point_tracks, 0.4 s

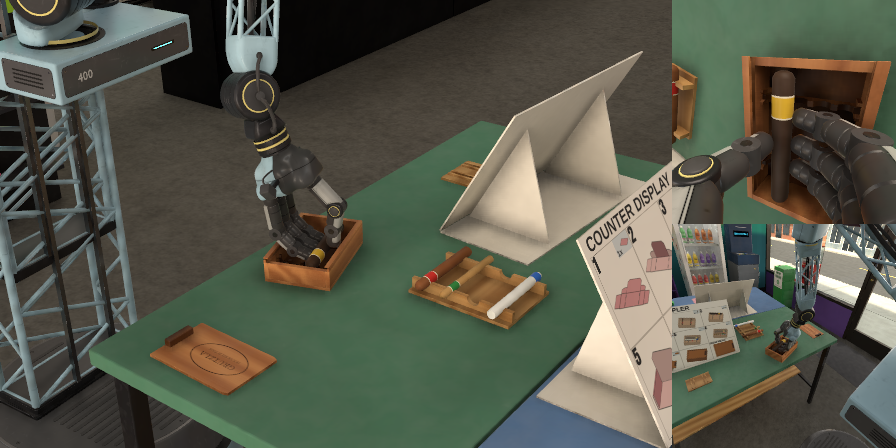R -28 25 1779, 41 86 31, -85 23 47, 17, tips 0 -23 176, 30 17 178, 0 17 178, -30 18 178. Base. Camera 893, -4 -89 -46
0: (289.4, 177.3, 1.742)
1: (327.8, 235.2, 1.771)
2: (309.8, 240.1, 1.788)
3: (0.000, -0.023, 0.176)
4: (0.030, 0.017, 0.178)
5: (0.000, 0.017, 0.178)
6: (-0.030, 0.018, 0.178)
base: (0.000, 0.000, 0.000)

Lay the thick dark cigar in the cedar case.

0: (289.2, 171.7, 1.737)
1: (328.6, 229.6, 1.765)
2: (308.8, 235.0, 1.784)
3: (0.000, -0.025, 0.176)
4: (0.030, 0.020, 0.178)
5: (0.000, 0.020, 0.178)
6: (-0.030, 0.020, 0.178)
